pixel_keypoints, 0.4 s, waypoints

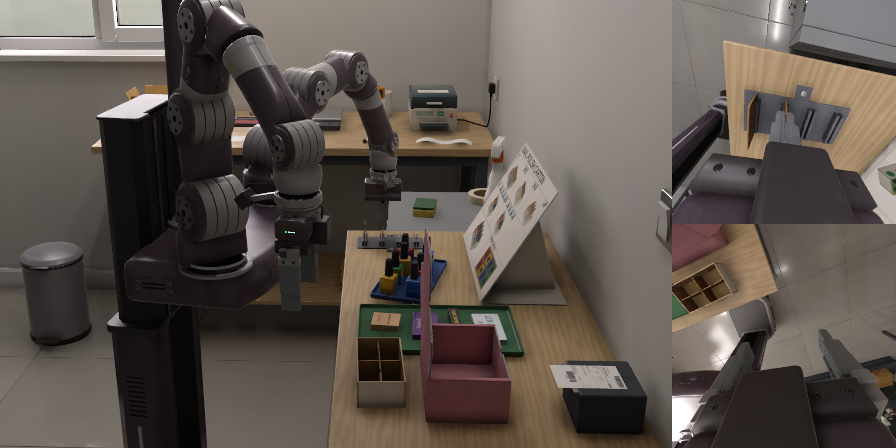R -54 97 1284, 0 94 34, -21 33 -92, 94. L 123 1 2255, 0 94 34, 100 1 -4, 1. Base. Camera 821, -1 -94 -34

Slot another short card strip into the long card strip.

R462482500 L546411485547476485542476485 B500500500
